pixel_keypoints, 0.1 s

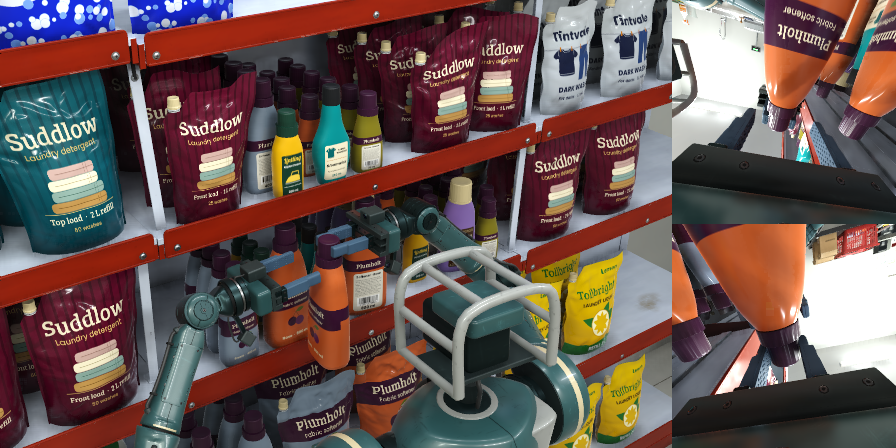R -11 38 1643, -83 26 -50, 56 39 -73, 38. L -64 80 1628, 82 -33 48, -58 -39 72, 77. Base. Camera 2121, 0 -88 -47

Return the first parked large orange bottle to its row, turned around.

R542504499483522494499539499 L403601499449549498476584496 B500500500
